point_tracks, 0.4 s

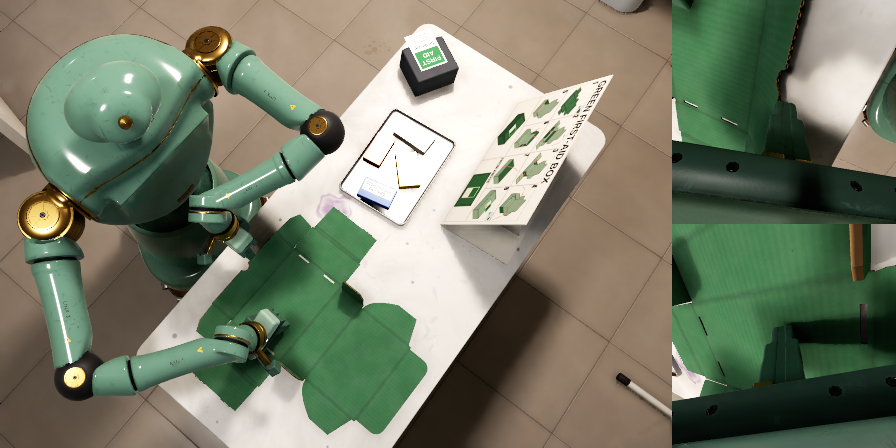R -126 242 1326, 43 -2 90, -53 80 27, 0. L -210 72 1338, 29 49 82, -72 -45 52, 0. Base. Camera 2093, -1 -30 -95
0: (254.2, 334.5, 1.218)
1: (284.6, 321.2, 1.324)
2: (280.4, 327.5, 1.329)
10: (225.5, 228.6, 1.239)
11: (245.2, 250.8, 1.343)
12: (250.5, 254.8, 1.333)
base: (0.000, 0.000, 0.000)

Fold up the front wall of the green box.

0: (255.5, 335.0, 1.229)
1: (285.0, 321.8, 1.335)
2: (280.7, 328.0, 1.340)
10: (235.1, 236.3, 1.226)
11: (255.5, 259.2, 1.328)
12: (260.8, 263.2, 1.317)
